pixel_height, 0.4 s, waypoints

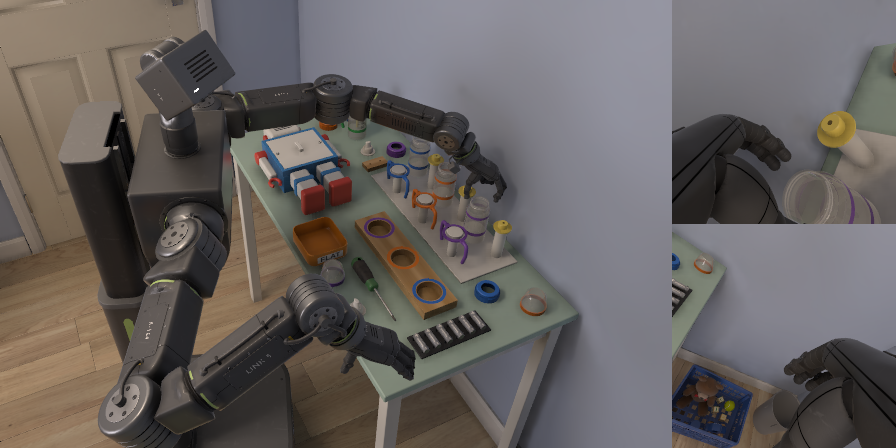R 68 859 608, 0 100 0, 99 0 10, 81, tips 13 -10 103, 18 89 104, 3 90 105, -11 90 102, -24 88 86. L 365 1001 1211, 0 100 0, -100 0 8, 58, tips 13 -4 105, 20 -74 105, 5 -74 105, -8 -34 56, -18 -33 50. Base. Camera 1147, 0 67 74, 100 0 0

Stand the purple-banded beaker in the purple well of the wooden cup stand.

R375365288500500500500 L480202123500500500488t500494500i500507500m500507500r500500500l500500500 B500500500
